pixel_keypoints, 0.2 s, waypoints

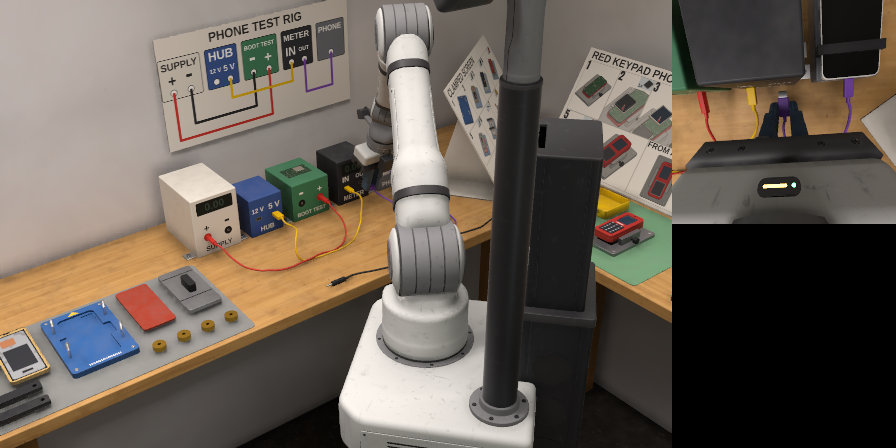R 81 -96 2007, -15 68 72, 82 -31 47, 15. Base. Camera 976, -4 -87 -50

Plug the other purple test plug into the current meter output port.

R543381500529440502536436499 B500500500
